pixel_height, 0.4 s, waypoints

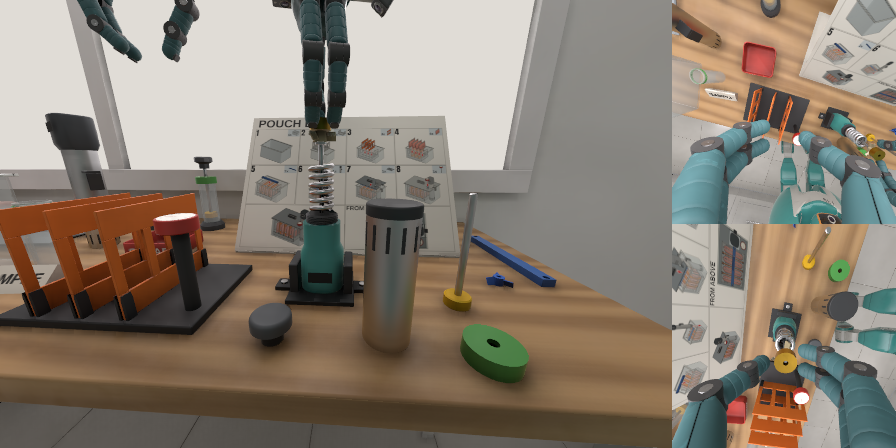R -18 -53 279, 0 100 0, 18 0 -98, 30, tips 0 -24 145, 12 23 146, -12 23 147. L -230 -141 321, 0 100 0, 98 0 17, 31, tips 0 25 145, 12 -23 146, -12 -23 146. Base. Camera 166, 0 26 97, 100 0 0

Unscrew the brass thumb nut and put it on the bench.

R321114219501604500501t500500500i500500500m500500500 L146042307500500500501t500500500i500500500m500500500 B500500500
